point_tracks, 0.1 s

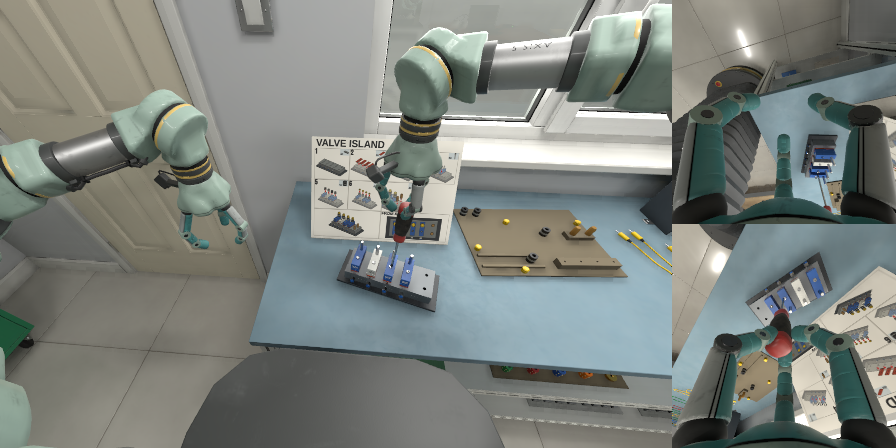R 131 -33 513, 2 71 70, -14 -69 71, 20, tips 0 -17 147, 16 9 147, -16 11 147. L -241 20 555, -1 70 72, -19 -71 68, 62, tips 0 39 147, 34 -19 146, -34 -20 146. Base. Head 5 46. Camera 1393, 0 -69 -72
0: (413.2, 150.7, 0.429)
1: (405.2, 213.0, 0.499)
2: (398.6, 199.7, 0.528)
3: (0.000, -0.017, 0.147)
4: (0.016, 0.009, 0.147)
5: (-0.016, 0.011, 0.147)
10: (200.9, 187.5, 0.469)
11: (223.3, 218.9, 0.583)
12: (219.1, 247.2, 0.527)
13: (0.000, 0.039, 0.147)
14: (0.034, -0.019, 0.146)
15: (-0.034, -0.020, 0.146)
base: (0.000, 0.000, 0.000)
head: (0.082, 0.798)

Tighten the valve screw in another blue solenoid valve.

0: (413.2, 150.6, 0.429)
1: (405.1, 212.6, 0.499)
2: (398.7, 199.9, 0.527)
3: (0.000, -0.016, 0.146)
5: (-0.015, 0.009, 0.146)
10: (200.9, 187.5, 0.469)
11: (223.3, 218.8, 0.583)
12: (219.1, 247.3, 0.527)
